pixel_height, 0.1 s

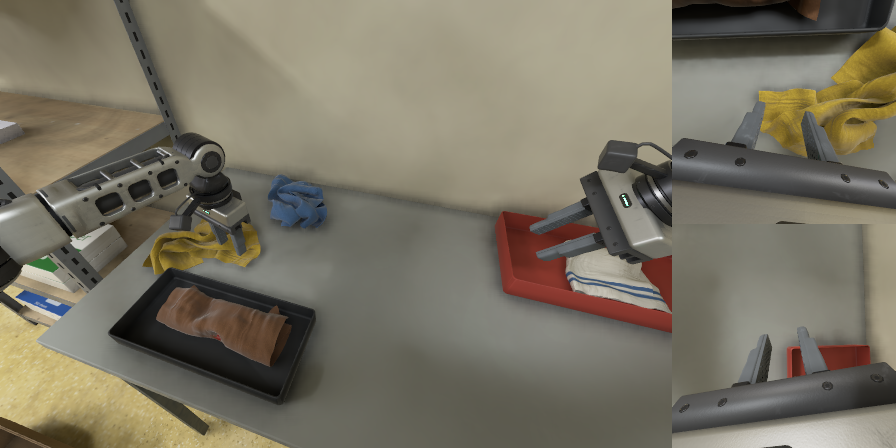R 307 305 291, -42 85 31, 11 -29 95, 33. L -221 444 415, 0 100 0, -84 -1 54, 46. Base. Head 3 43. Camera 495, 0 68 73, 100 0 0

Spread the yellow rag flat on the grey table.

L232242052500510500503 B500500500
